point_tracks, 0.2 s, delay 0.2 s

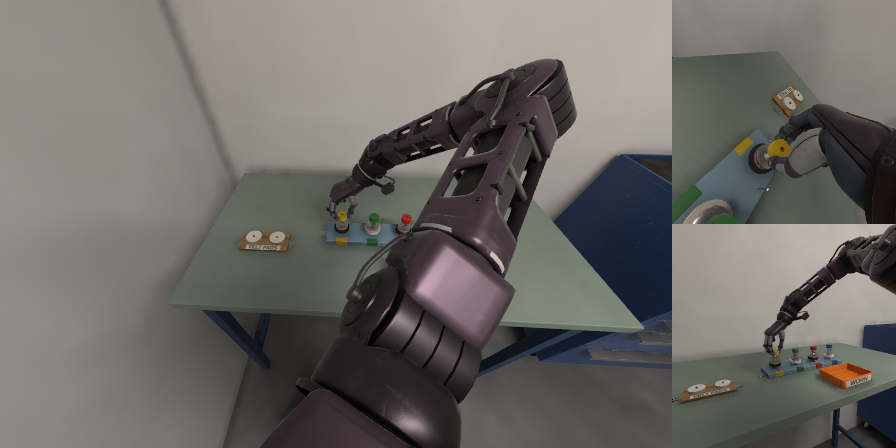R 18 -26 627, 0 69 72, -99 9 -9, 19, tips 13 24 104, 20 55 106, 6 56 106, -8 35 47, -18 35 43. Base. Head -61 46. Camera 1371, 0 -69 -72
0: (342.7, 178.0, 0.540)
1: (348.5, 213.3, 0.628)
2: (334.6, 214.5, 0.625)
3: (0.013, 0.024, 0.104)
4: (0.020, 0.055, 0.106)
5: (0.006, 0.056, 0.106)
6: (-0.008, 0.035, 0.047)
7: (-0.018, 0.035, 0.043)
base: (0.000, 0.000, 0.000)
head: (-1.067, 0.803)

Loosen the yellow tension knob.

0: (343.1, 177.1, 0.540)
1: (344.4, 210.8, 0.633)
2: (339.2, 215.6, 0.620)
3: (0.012, 0.041, 0.098)
4: (0.019, 0.046, 0.103)
5: (0.005, 0.045, 0.102)
6: (-0.008, 0.036, 0.046)
